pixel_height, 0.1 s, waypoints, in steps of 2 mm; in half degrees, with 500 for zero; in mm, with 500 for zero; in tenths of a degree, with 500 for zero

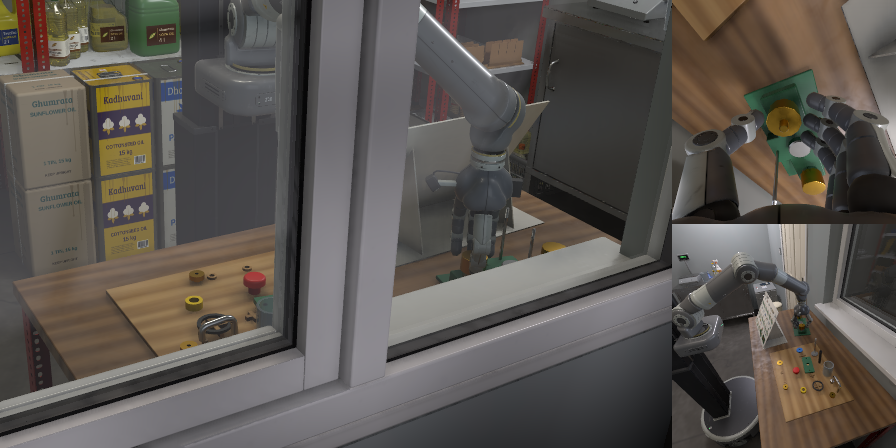R 293 743 1472, 0 100 0, 6 0 100, 53, tips 0 -40 176, 30 37 178, 0 37 178, -30 37 178. Base. Camera 1641, 2 43 90, 100 -6 0

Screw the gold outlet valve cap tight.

R474254449500495500501t500500500i500499500m500500500r500499500 B501500500
